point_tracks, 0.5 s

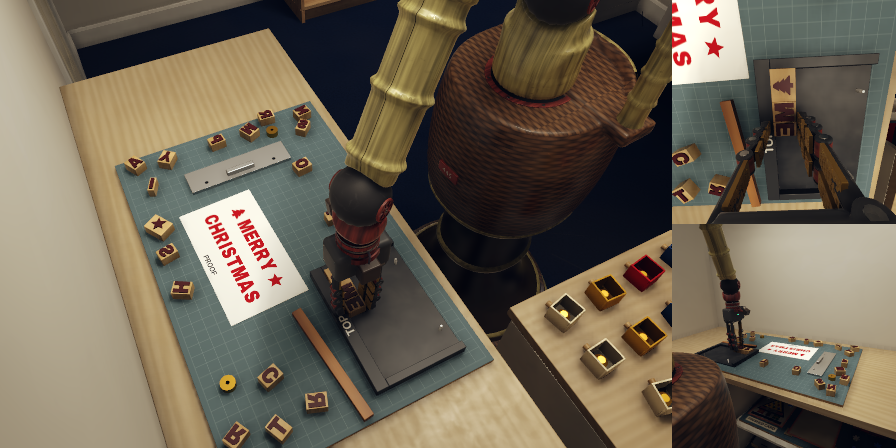R 29 128 945, -1 60 80, 89 -35 27, 40. Base. Camera 887, 0 -60 -80
0: (355.0, 259.8, 0.849)
1: (336.5, 305.2, 0.937)
2: (368.0, 291.3, 0.953)
base: (0.000, 0.000, 0.000)

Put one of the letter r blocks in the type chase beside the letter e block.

0: (355.9, 256.6, 0.840)
1: (337.0, 302.6, 0.928)
2: (368.7, 288.6, 0.945)
